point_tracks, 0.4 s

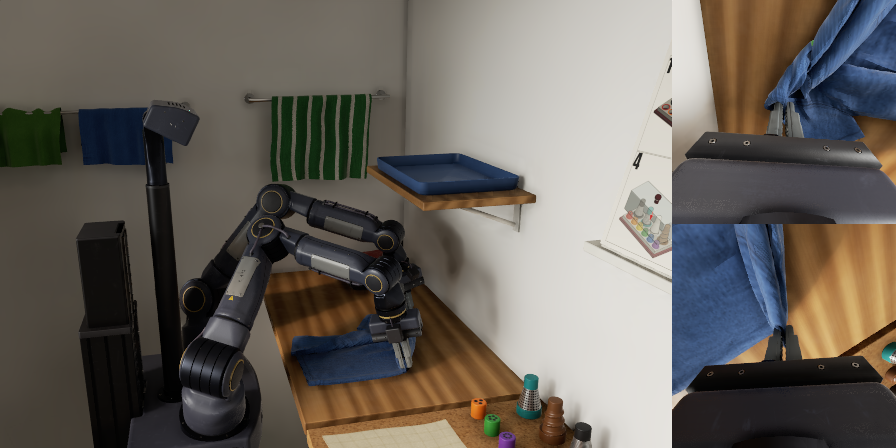R 159 314 1428, 26 91 32, 95 -18 -26, 4. L 192 235 1656, 25 91 32, -92 33 -23, 4. Base. Camera 729, -1 -96 -27
0: (392.4, 315.0, 1.390)
1: (399.5, 361.0, 1.431)
2: (409.8, 359.7, 1.425)
10: (397.4, 271.3, 1.618)
11: (403.4, 313.2, 1.654)
12: (411.5, 309.9, 1.659)
base: (0.000, 0.000, 0.000)

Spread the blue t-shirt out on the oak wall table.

0: (392.1, 317.0, 1.390)
1: (392.9, 363.7, 1.435)
2: (416.4, 360.7, 1.420)
10: (400.3, 274.9, 1.623)
11: (399.0, 319.0, 1.654)
12: (417.7, 312.2, 1.667)
